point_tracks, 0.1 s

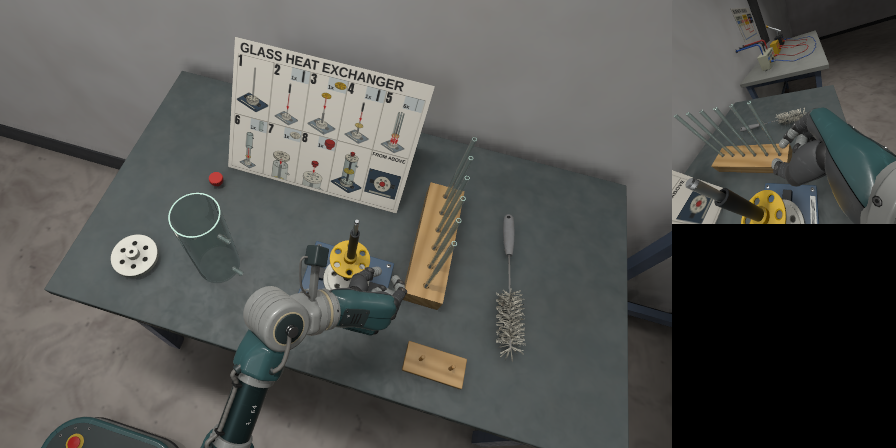R 83 89 748, 34 -35 87, 89 41 -18, 8, tips 15 30 124, 15 64 125, 6 44 74, -10 40 65, -21 39 59. Base. Camera 918, 4 -46 -89
0: (364.5, 314.2, 0.643)
1: (377.1, 272.4, 0.751)
2: (392.5, 279.8, 0.745)
3: (0.015, 0.030, 0.124)
4: (0.015, 0.064, 0.125)
5: (0.006, 0.044, 0.074)
6: (-0.010, 0.040, 0.065)
7: (-0.021, 0.039, 0.059)
base: (0.000, 0.000, 0.000)

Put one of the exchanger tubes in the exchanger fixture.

0: (395.4, 316.0, 0.657)
1: (406.0, 274.3, 0.762)
2: (416.9, 279.5, 0.759)
3: (0.016, 0.041, 0.121)
4: (0.017, 0.053, 0.122)
5: (0.007, 0.044, 0.071)
6: (-0.010, 0.040, 0.063)
7: (-0.021, 0.040, 0.057)
